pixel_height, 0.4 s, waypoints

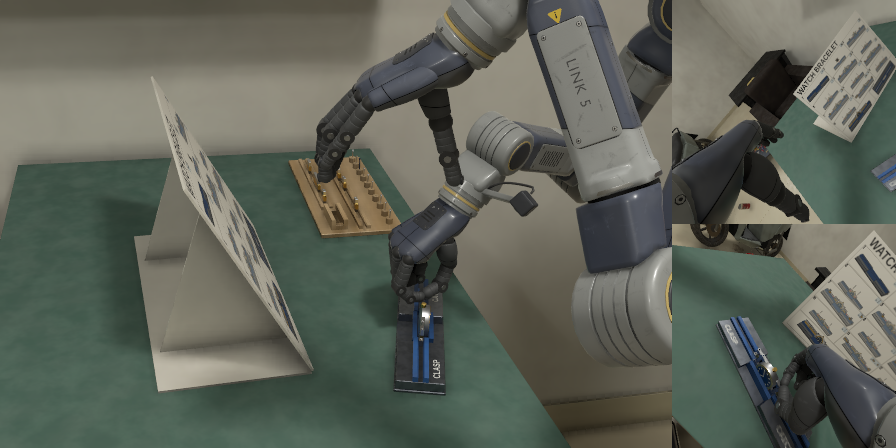R 136 636 1073, 1 100 1, -90 1 -43, 0, tips 18 39 106, 20 51 108, 6 44 68, -10 42 60, -21 40 55. L 65 334 810, 0 100 0, 99 0 -16, 96, tips 15 12 123, 21 -106 124, 4 -106 125, -13 -107 122, -28 -104 102. Base. Camera 676, 1 44 90, 100 -3 0

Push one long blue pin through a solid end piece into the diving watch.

R419300040500500500503t500494501i500506500m500500500r500500500l500500500 L392167341500500500500 B500500500
